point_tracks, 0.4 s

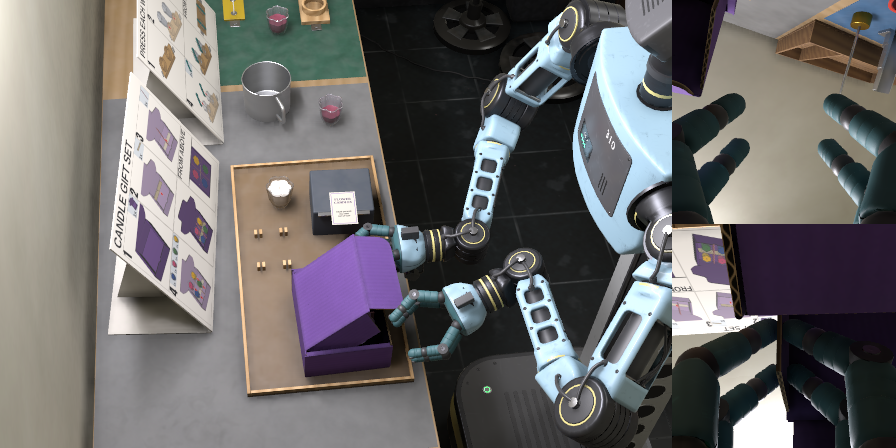R 28 55 1918, -99 10 -4, 10 76 -64, 0, tips 18 -9 130, 19 6 128, -19 9 130, -19 -7 129. L 119 185 1736, -89 46 2, 43 83 -35, 51, tips 19 34 131, 19 -34 131, -19 -34 131, -19 34 131. Base. Camera 1663, 2 -62 -79
0: (415.6, 246.4, 1.923)
1: (349.8, 248.8, 1.925)
2: (351.0, 257.3, 1.912)
3: (0.018, -0.009, 0.130)
4: (0.019, 0.006, 0.128)
5: (-0.019, 0.009, 0.130)
6: (-0.019, -0.007, 0.129)
10: (471.6, 301.7, 1.734)
11: (416.8, 354.2, 1.723)
12: (397.2, 316.5, 1.748)
13: (0.019, 0.034, 0.131)
14: (0.019, -0.034, 0.131)
15: (-0.019, -0.034, 0.131)
16: (-0.019, 0.034, 0.131)
base: (0.000, 0.000, 0.000)

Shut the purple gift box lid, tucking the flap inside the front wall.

0: (415.5, 246.4, 1.923)
1: (349.7, 248.8, 1.925)
2: (350.9, 257.4, 1.912)
3: (0.018, -0.007, 0.129)
4: (0.019, 0.004, 0.128)
5: (-0.019, 0.006, 0.129)
6: (-0.019, -0.003, 0.127)
10: (441.8, 249.1, 1.689)
11: (410.8, 317.5, 1.717)
12: (377.8, 288.2, 1.724)
